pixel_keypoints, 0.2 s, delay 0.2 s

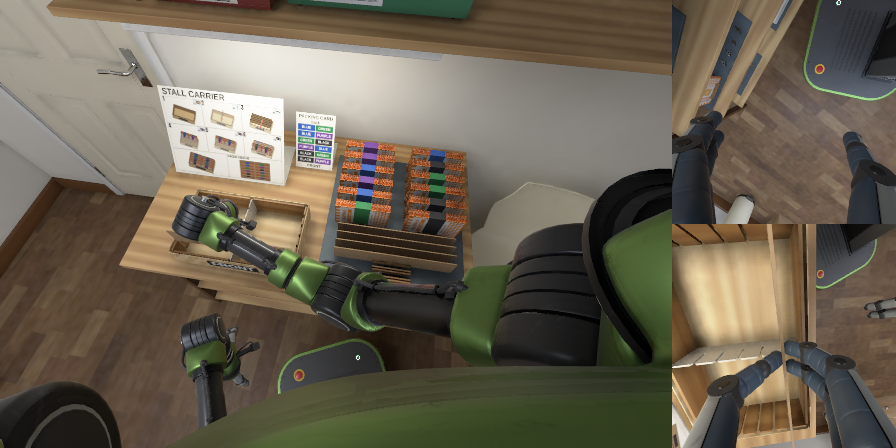R -281 48 835, -2 53 84, -16 83 -53, 0, tips 0 -9 145, 12 7 146, -12 7 147. L -278 375 840, -6 32 95, 35 90 -28, 126, tips 0 75 145, 12 -74 147, -12 -74 147. Base. Head -15 62. Camera 904, 0 -47 -88

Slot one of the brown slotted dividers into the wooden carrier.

R389492513403522511400530511t500508497i500493497m500493497 L390702500409735500396657500 B500500500
